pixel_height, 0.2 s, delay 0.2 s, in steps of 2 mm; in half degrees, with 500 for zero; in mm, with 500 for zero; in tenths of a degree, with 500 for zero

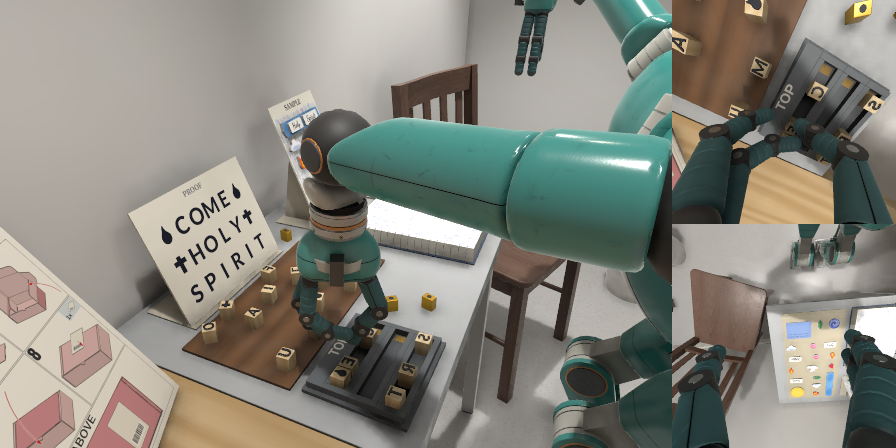R 384 180 994, 0 100 0, -47 0 -88, 126, tips 0 -75 146, 12 74 147, -12 74 147. L -15 384 441, -5 100 4, 100 5 -4, 6, tips 0 19 146, 12 -19 147, -12 11 130. Base. Camera 1223, -2 47 88, 100 4 0

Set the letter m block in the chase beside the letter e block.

R530060522500500500500 L315309417496501495500t500501500i500500500m500500500 B500500500
